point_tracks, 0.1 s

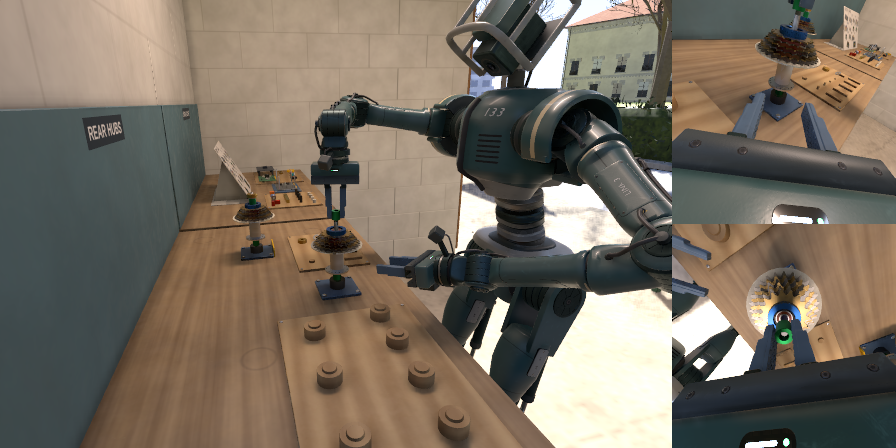R 0 -27 944, 2 96 29, -100 1 3, 19. L 120 93 891, -79 -1 62, 60 -25 76, 48. Base. Camera 453, -2 -95 -30
0: (334.2, 161.7, 0.909)
1: (343.2, 211.6, 0.943)
2: (326.8, 211.7, 0.944)
10: (437.7, 268.1, 0.817)
11: (394.8, 259.2, 0.917)
12: (380.0, 269.0, 0.866)
base: (0.000, 0.000, 0.000)

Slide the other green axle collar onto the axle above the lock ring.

0: (334.3, 167.7, 0.913)
1: (339.2, 217.2, 0.948)
2: (331.0, 217.3, 0.948)
